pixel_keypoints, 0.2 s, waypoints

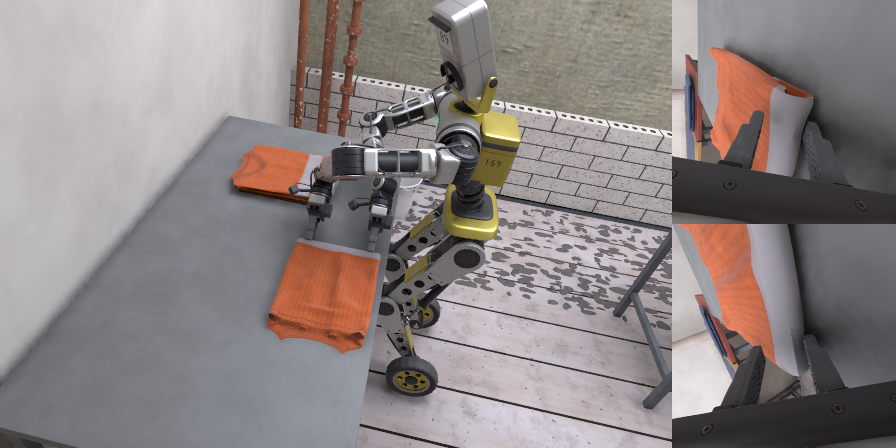R 102 77 1412, -22 94 -27, 3 28 96, 41. L -79 42 1428, -22 94 -26, 4 28 96, 42. Base. Camera 1778, 10 -77 -63

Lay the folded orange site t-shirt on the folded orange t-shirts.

R541481500 L482464500474523500472516500 B500500500
